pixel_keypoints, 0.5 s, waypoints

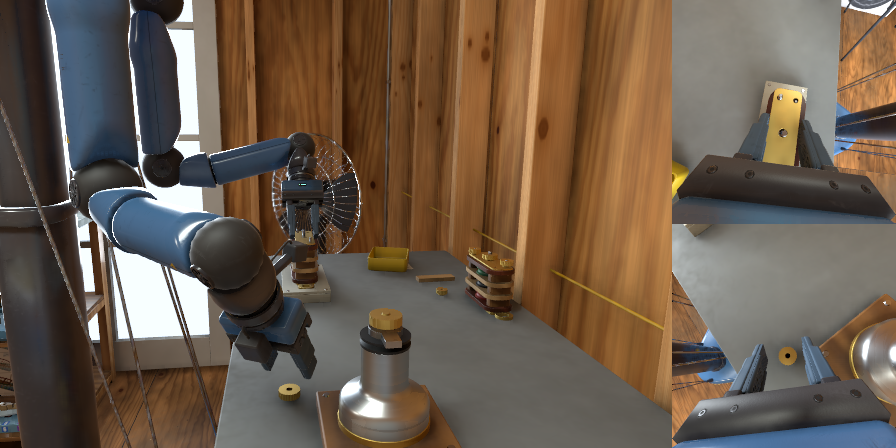R -64 185 665, 22 70 68, 92 8 -37, 49. L -72 18 1114, 7 92 -40, -99 3 -11, 42. Base. Camera 1227, 0 -98 -20

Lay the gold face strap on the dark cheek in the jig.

R423627500 L465441500451511499484509501 B500500500
